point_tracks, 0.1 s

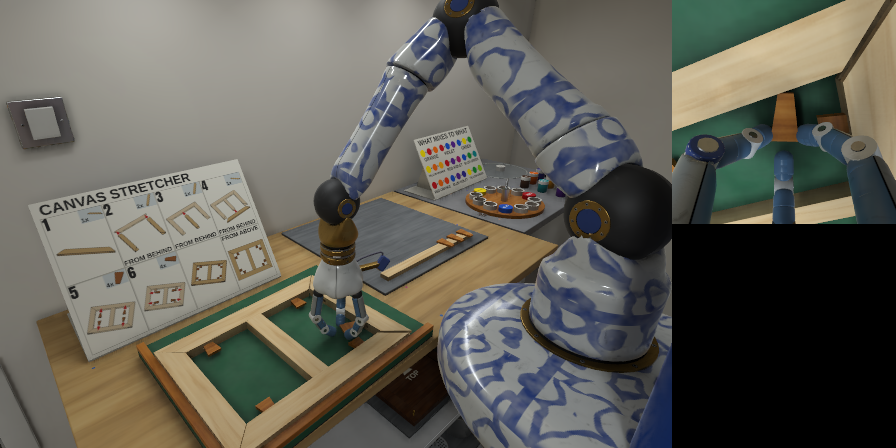R 6 192 753, 2 91 42, -10 42 -90, 21, tips 0 -20 147, 18 11 147, -13 7 145. Base. Camera 1325, -2 -91 -42
0: (337.3, 270.8, 0.703)
1: (339.4, 319.1, 0.772)
2: (337.5, 333.4, 0.735)
3: (0.000, -0.020, 0.147)
4: (0.018, 0.011, 0.147)
5: (-0.013, 0.007, 0.145)
base: (0.000, 0.000, 0.000)

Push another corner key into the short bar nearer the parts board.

0: (338.4, 271.5, 0.705)
1: (340.1, 322.1, 0.767)
2: (338.9, 331.2, 0.744)
3: (0.000, -0.015, 0.145)
4: (0.013, 0.005, 0.144)
